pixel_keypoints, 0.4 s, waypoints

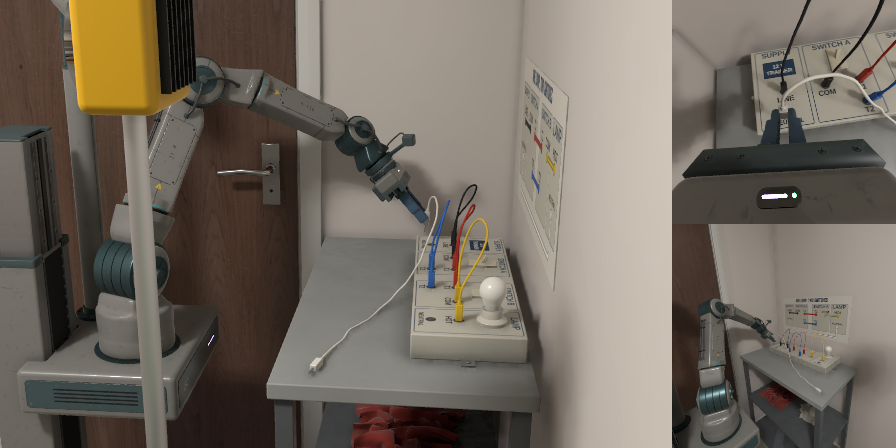R 185 -19 1840, 65 75 9, -19 28 -94, 11. Base. Camera 1482, 0 -96 -29

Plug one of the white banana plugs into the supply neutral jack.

R551438496590494495590497500 B500500500
